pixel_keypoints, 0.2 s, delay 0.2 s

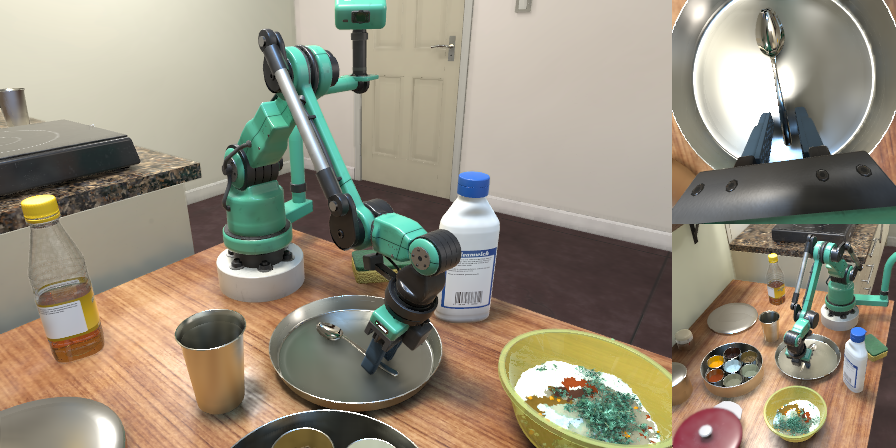R 54 164 582, -26 75 60, 69 -30 66, 24. Camera 396, -2 -92 -39

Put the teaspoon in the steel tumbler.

R577599500537701514547690486
